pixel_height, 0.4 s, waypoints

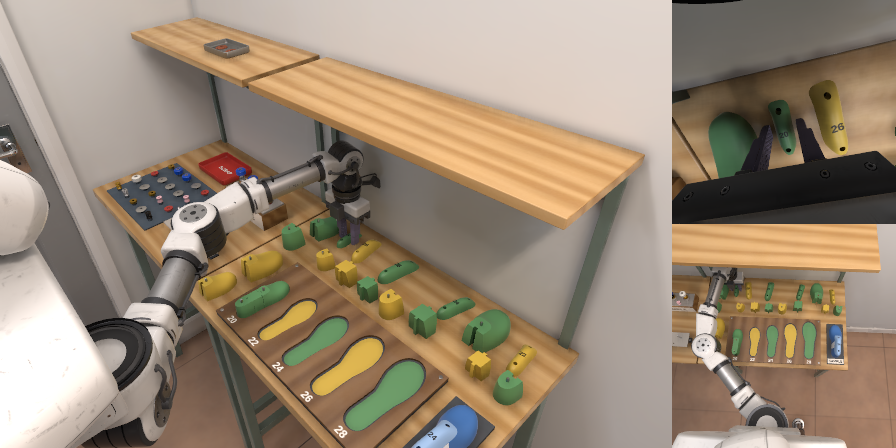R -11 750 968, 0 100 1, 67 1 -74, 34. Base. Camera 765, -3 59 81, 100 6 0

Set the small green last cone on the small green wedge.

R348236012500500500492
